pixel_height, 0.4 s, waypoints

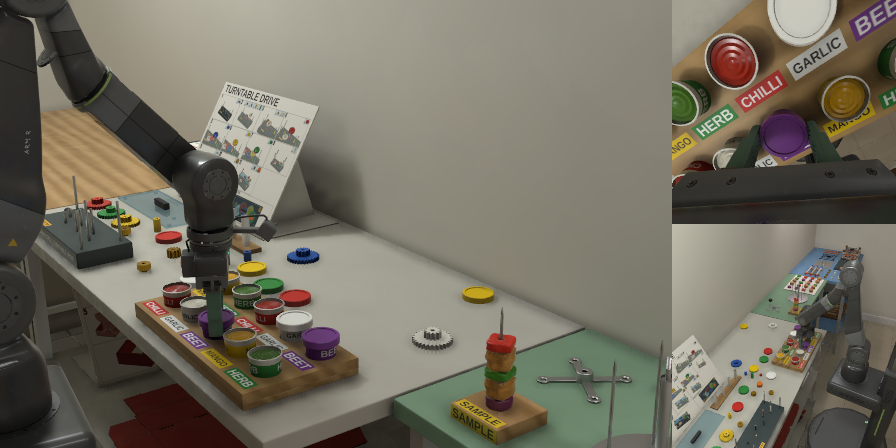R -197 577 1308, 0 100 0, 10 0 -100, 55. Base. Camera 629, -1 31 95, 100 2 0

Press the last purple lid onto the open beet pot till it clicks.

R215319052500500500519 B500500500
